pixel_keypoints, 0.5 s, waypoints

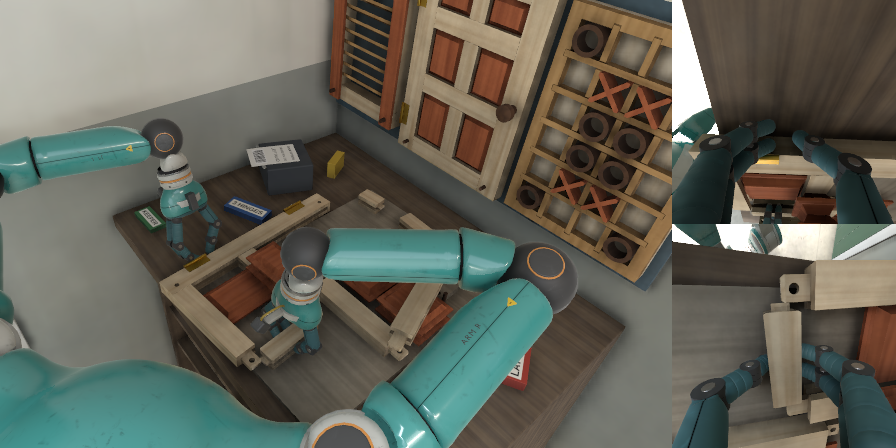R -77 194 863, -16 66 74, -70 -60 38, 26, tips 0 -21 145, 12 22 146, -12 22 146. L -268 54 1010, 18 88 44, 70 -43 57, 18, tips 0 18 146, 12 -17 147, -12 -17 146. Base. Camera 742, 6 -76 -65

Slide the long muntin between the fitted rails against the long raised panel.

R456604510455670513443652506t500523490i500479492m500480493 L347457500374531502356546498t500500500i500500500m500499500 B500500500
